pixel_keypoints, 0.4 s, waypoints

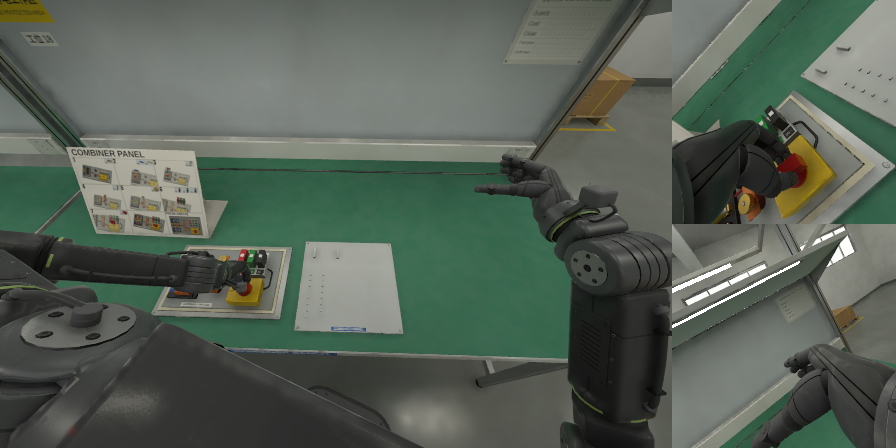R 279 -88 420, -65 -39 65, 72 -59 37, 81, tips 13 -10 103, 18 89 104, 3 90 105, -11 90 102, -24 88 86. L -255 172 658, 0 77 64, -8 64 -77, 11, tips 12 -29 104, 19 -52 105, 5 -52 105, -9 -36 47, -19 -35 43. Base. Camera 1549, 0 -64 -77

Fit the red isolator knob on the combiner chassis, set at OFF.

R747455500643447500670403500 L395549505406597510409588498t503471486i499517493m499515493r501502500l500500500 B500500500
